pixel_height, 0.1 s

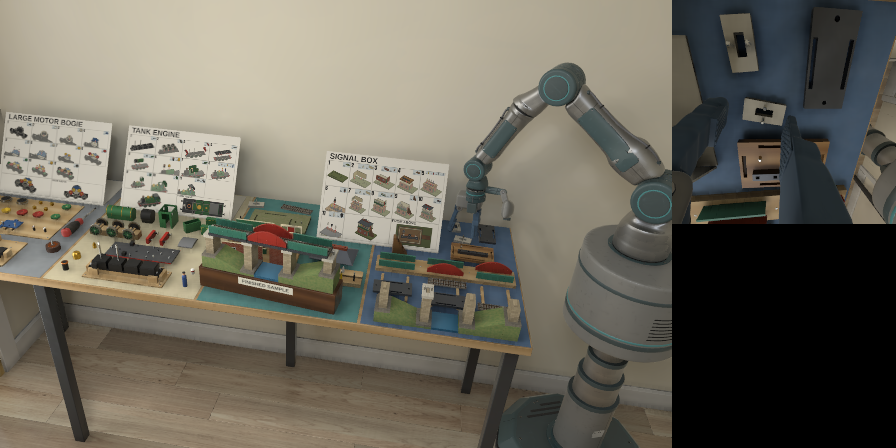R 523 1058 1733, 8 100 -4, 90 -9 -42, 66. Base. Camera 1102, 3 52 86, 100 -5 0

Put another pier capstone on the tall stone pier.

R471232043500498500500 B500500500
